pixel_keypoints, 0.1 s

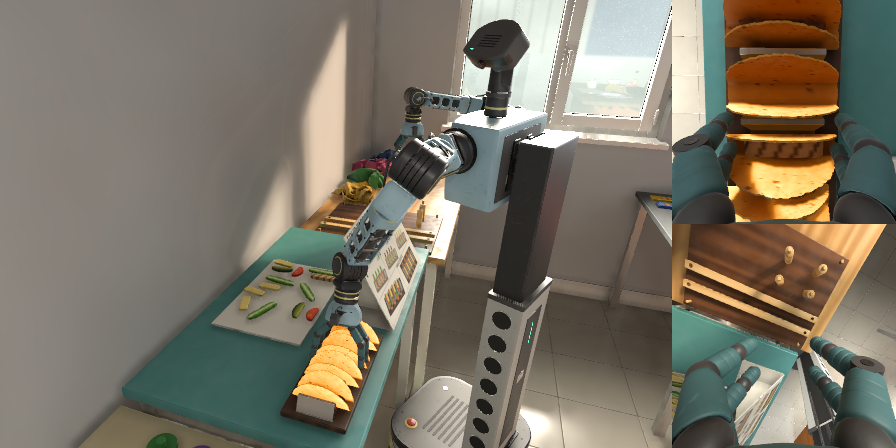R 283 -259 1724, -1 91 41, 100 -2 7, 53, tips 19 -35 131, 19 35 131, -19 35 131, -19 -35 131. L 8 316 1095, -11 98 13, -94 -15 30, 105, tips 19 61 131, 19 -61 131, -19 -61 131, -19 61 131. Base. Camera 1629, 1 -91 -42

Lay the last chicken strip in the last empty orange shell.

R575351500562398500583398500t500500500i500500500m500500500r500500500 L507594483476657485528676482t500499500i500500500m500500500r500500500 B500500500
